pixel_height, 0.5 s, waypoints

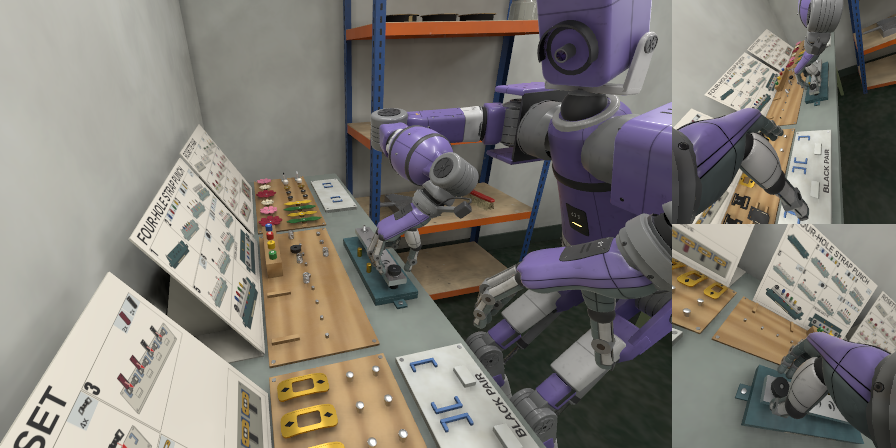R 112 410 611, 0 100 0, -100 0 2, 39, tips 15 20 124, 24 73 125, 6 73 125, -10 41 65. L 227 292 295, 0 100 1, 75 1 -66, 96, tips 15 12 123, 21 -106 124, 4 -106 125, -13 -107 122. Base. Camera 478, -1 45 89, 100 3 0

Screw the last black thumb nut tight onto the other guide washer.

R373247095500506500499t500500500i500500500m500500500r500500501 L541331186 B500500500
